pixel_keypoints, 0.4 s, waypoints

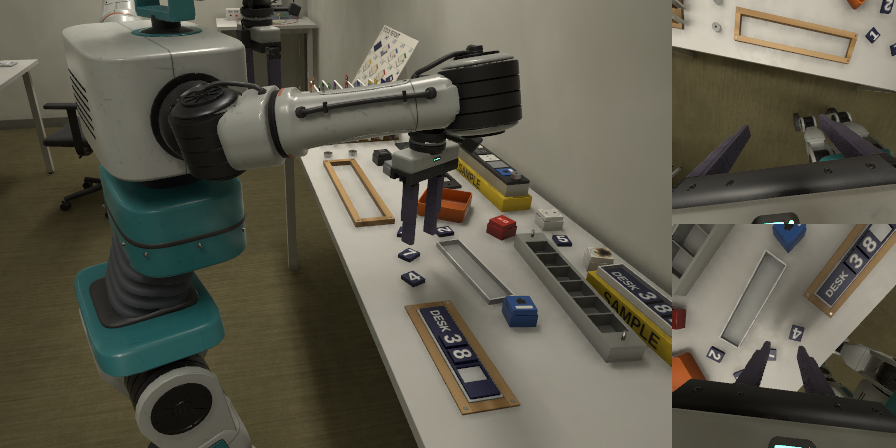R 156 15 1015, -1 89 45, -76 29 -58, 50. L -169 -280 1239, -1 89 46, 51 40 -76, 128. Base. Camera 568, 0 -89 -46

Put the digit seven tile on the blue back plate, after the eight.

R578427562584503560563520559 L423235500440328500413306500 B500500500
